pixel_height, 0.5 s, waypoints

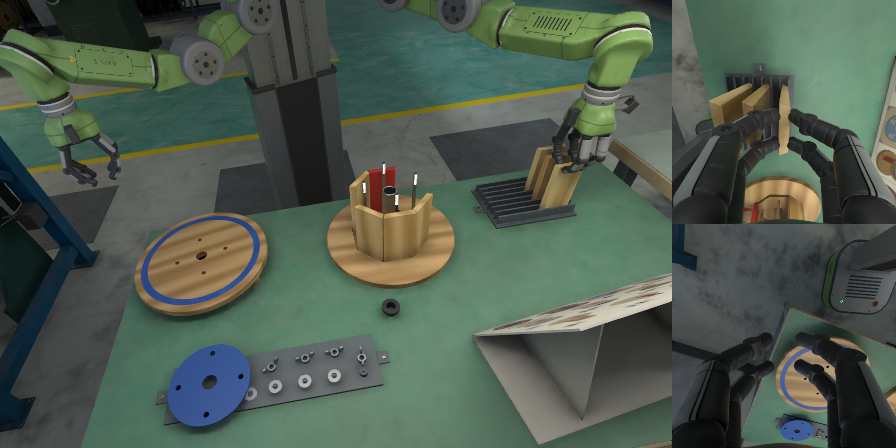R -569 448 691, 0 100 0, 86 0 51, 24, tips 19 -20 147, 18 20 146, -18 20 147, -18 -20 146. L 469 513 685, 0 100 0, 15 0 -99, 5, tips 19 11 145, 18 -11 145, -18 -11 145, -18 11 145. Base. Camera 660, -6 68 73, 100 9 0

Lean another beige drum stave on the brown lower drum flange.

R100172212500500500499i500500500m500500500r500500500 L574147190500497500495t500469480i500543467m500542468r500458468 B500500500
